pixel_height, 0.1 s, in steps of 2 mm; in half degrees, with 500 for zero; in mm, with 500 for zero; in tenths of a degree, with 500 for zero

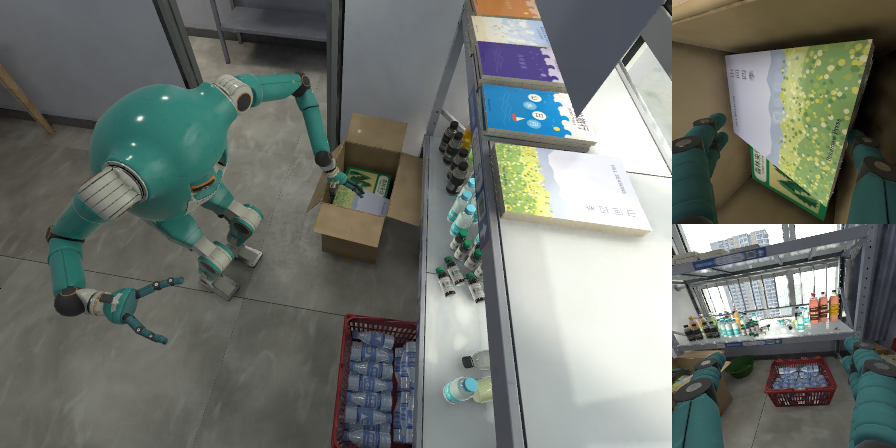R -403 824 298, 100 7 -5, -6 8 -99, 126, tips 0 -75 146, 12 74 147, -12 74 147. L 75 1196 975, 46 88 -10, -85 47 24, 126, tips 0 78 143, 12 -71 147, -12 -71 147. Base. Camera 1592, 2 83 56, 100 -2 0

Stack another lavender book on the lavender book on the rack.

R168308384500500500500 L350191213494501481489t500461507i500500500m500500500 B500500500
